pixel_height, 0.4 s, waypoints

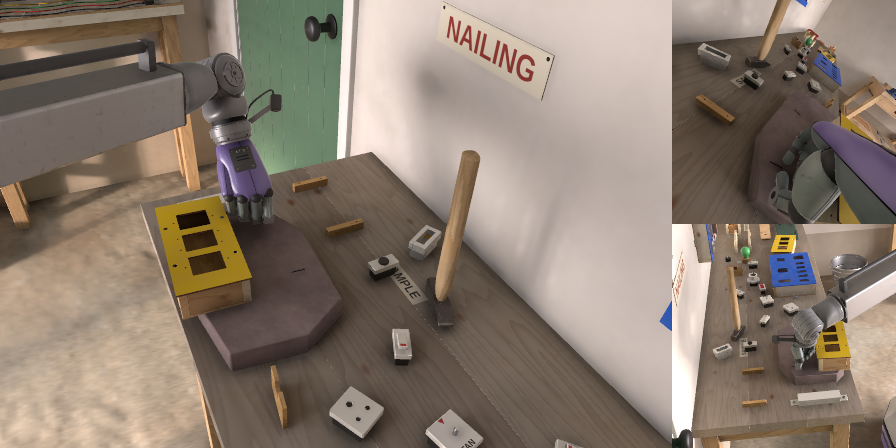R -109 554 721, 0 99 13, 41 11 -91, 0, tips 18 35 104, 18 63 106, 7 36 87, -9 32 78, -18 33 70. Base. Camera 601, 2 62 79, 100 -3 0

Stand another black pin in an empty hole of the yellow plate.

R259217045500498500501t500500500i500498498m500500500r500500500l500500500 B500499500
